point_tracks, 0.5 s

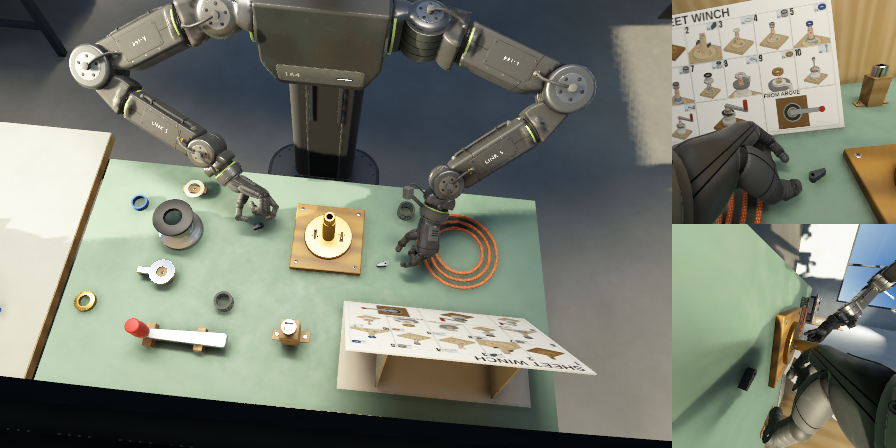R -186 -4 1078, 5 98 19, 100 -6 7, 25, tips 13 13 91, 13 65 92, 5 37 62, -9 34 56, -18 34 49. L 154 75 1063, -55 45 70, -23 -89 40, 14, tips 13 -21 105, 13 -58 105, 5 -37 63, -8 -34 56, -18 -33 50. Camera 1819, 4 -41 -91
0: (252.3, 170.6, 1.056)
1: (246.9, 222.0, 1.077)
2: (266.1, 220.8, 1.080)
3: (0.013, 0.013, 0.091)
4: (0.013, 0.065, 0.092)
5: (0.005, 0.037, 0.062)
6: (-0.009, 0.034, 0.056)
7: (-0.018, 0.034, 0.049)
10: (437.2, 232.4, 0.978)
11: (398.9, 248.3, 1.069)
12: (403.1, 261.7, 1.056)
13: (0.013, -0.021, 0.105)
14: (0.013, -0.058, 0.105)
15: (0.005, -0.037, 0.063)
16: (-0.008, -0.034, 0.056)
17: (-0.018, -0.033, 0.050)

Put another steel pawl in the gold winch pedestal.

0: (252.3, 170.7, 1.056)
1: (246.9, 222.0, 1.077)
2: (266.1, 220.8, 1.080)
3: (0.013, 0.012, 0.091)
6: (-0.009, 0.034, 0.055)
10: (425.6, 237.7, 0.994)
11: (388.5, 252.9, 1.084)
12: (392.5, 266.0, 1.071)
13: (0.013, -0.020, 0.105)
17: (-0.018, -0.033, 0.051)
